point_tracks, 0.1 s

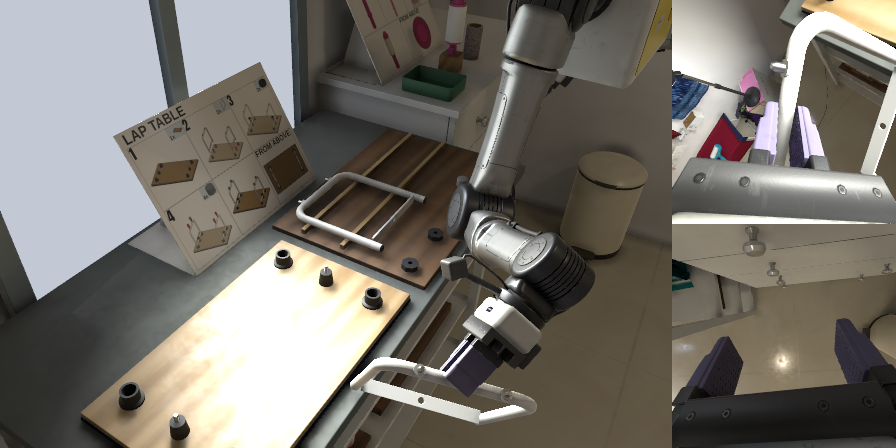R 565 -368 1622, -38 61 70, 46 -53 71, 94. L 151 187 714, -67 75 -1, -1 0 100, 16. Base. Camera 760, 1 -80 -60
0: (566.0, 56.3, 1.539)
1: (533.1, 98.7, 1.582)
2: (541.8, 83.7, 1.663)
10: (523.2, 302.7, 0.716)
11: (455.2, 372.0, 0.732)
12: (461.7, 379.5, 0.697)
base: (0.000, 0.000, 0.000)

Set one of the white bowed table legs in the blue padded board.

0: (565.7, 56.5, 1.538)
1: (532.8, 98.9, 1.581)
2: (541.6, 83.9, 1.663)
10: (533.9, 318.1, 0.676)
11: (457.9, 387.2, 0.689)
12: (460.7, 391.7, 0.669)
